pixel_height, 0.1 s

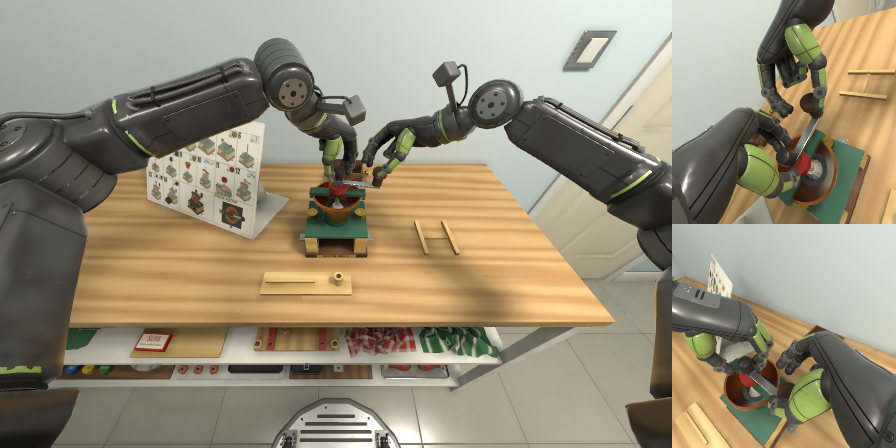R 81 271 435, -60 77 -22, -34 0 94, 37, tips 15 21 124, 24 73 125, 6 73 126, -10 41 66, -22 39 59. L 5 283 426, -1 100 -1, -60 -1 -80, 31, tips 16 -24 125, 24 -69 125, 6 -69 125, -10 -40 63, -21 -39 57. Base. Head 0 46. Camera 498, 0 72 70, 100 0 0

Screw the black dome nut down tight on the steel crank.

R373165226500500500499t500500501i500500500m500500500r500500500l501500499 L338171216500448500499t500500500i500500499m500500500r500500501l500500502 B500500500 E500500
